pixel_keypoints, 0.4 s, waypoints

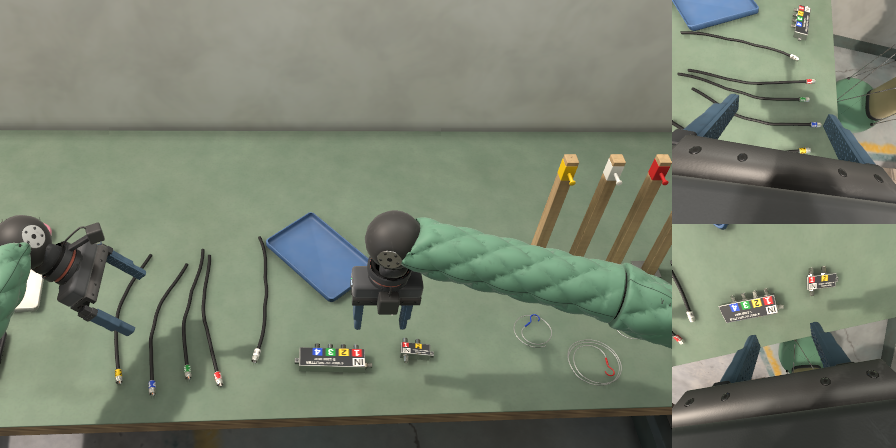R 75 164 1387, -6 68 73, 100 1 8, 66. L -349 130 1400, 70 48 53, 0 74 -67, 110. Camera 2099, 7 -67 -74

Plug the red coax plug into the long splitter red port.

R464604507441670505482665508 L236564500
